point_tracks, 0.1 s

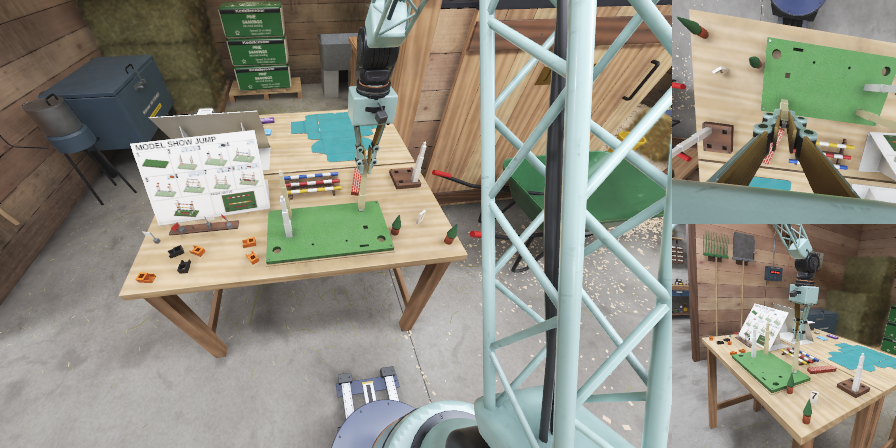R 98 -194 872, 0 67 75, -99 10 -9, 13. Base. Camera 754, 0 -66 -75
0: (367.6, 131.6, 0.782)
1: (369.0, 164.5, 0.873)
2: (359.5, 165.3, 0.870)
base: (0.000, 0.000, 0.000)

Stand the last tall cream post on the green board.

0: (367.4, 133.3, 0.788)
1: (368.0, 165.9, 0.878)
2: (360.2, 166.5, 0.876)
